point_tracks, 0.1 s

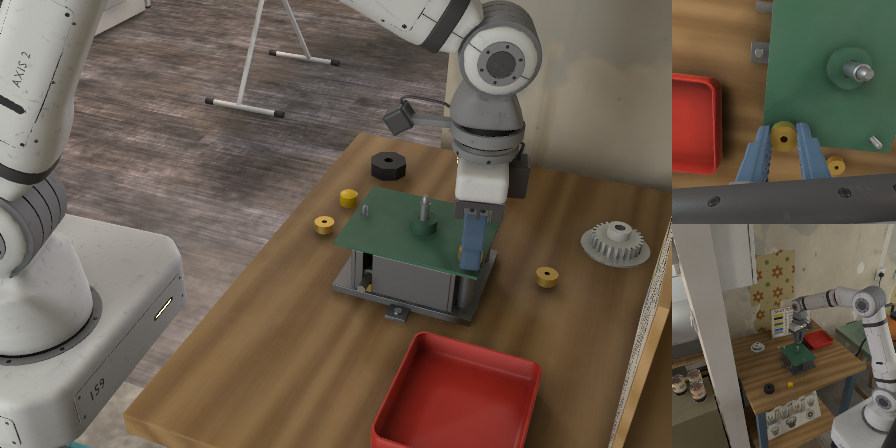R 145 27 788, 0 83 56, 19 -55 81, 23. Base. Camera 1412, 0 -83 -56
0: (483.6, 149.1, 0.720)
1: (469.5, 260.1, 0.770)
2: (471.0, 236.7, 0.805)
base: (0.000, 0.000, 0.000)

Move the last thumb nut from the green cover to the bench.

0: (483.8, 148.4, 0.720)
1: (474.6, 253.0, 0.779)
2: (466.4, 242.4, 0.795)
